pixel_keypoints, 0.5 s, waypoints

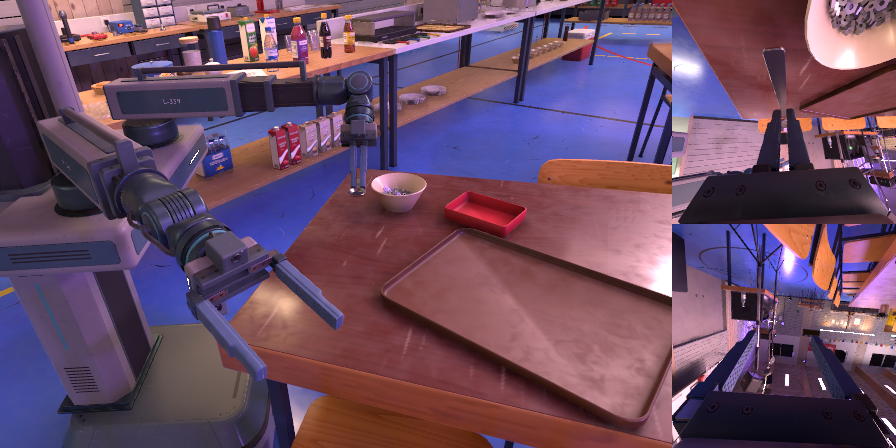R -38 108 431, 67 48 -57, 74 -37 56, 80. L 49 -89 1002, -3 95 -31, 99 -1 -11, 8. Camera 1276, -6 -87 -49

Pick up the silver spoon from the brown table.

R391567500 L522356534545421547538424537
